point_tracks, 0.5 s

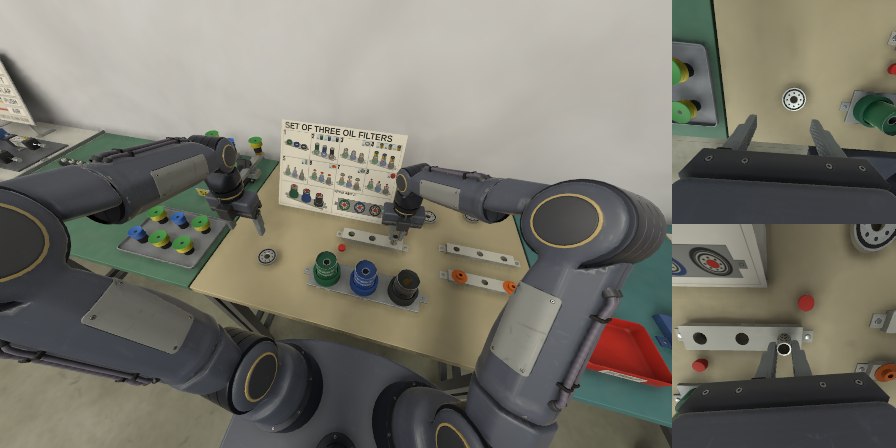R 188 37 705, 0 64 77, 99 12 -10, 19. L -241 9 604, 0 64 77, 97 19 -16, 77. Base. Camera 621, 0 -64 -77
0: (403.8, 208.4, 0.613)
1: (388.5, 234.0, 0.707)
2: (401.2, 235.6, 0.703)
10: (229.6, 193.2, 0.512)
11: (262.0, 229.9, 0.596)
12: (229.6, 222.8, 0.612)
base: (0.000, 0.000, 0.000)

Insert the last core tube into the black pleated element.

0: (409.6, 201.4, 0.563)
1: (393.7, 230.1, 0.657)
2: (404.6, 231.4, 0.654)
10: (229.7, 193.2, 0.512)
11: (262.0, 229.9, 0.596)
12: (229.6, 222.8, 0.612)
